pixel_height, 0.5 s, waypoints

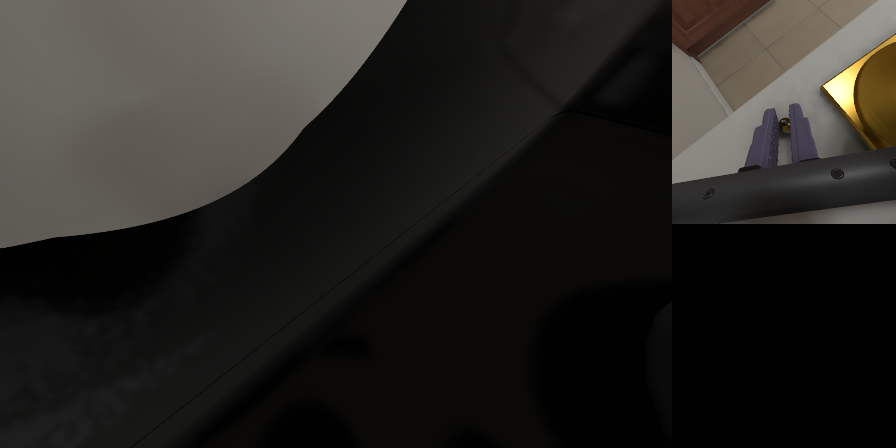R 89 701 552, 67 73 13, 19 0 -98, 13. Base. Head -38 57. Camera 726, 0 84 54, 100 0 0

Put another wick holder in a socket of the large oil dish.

R357197049500497500487 B500500500
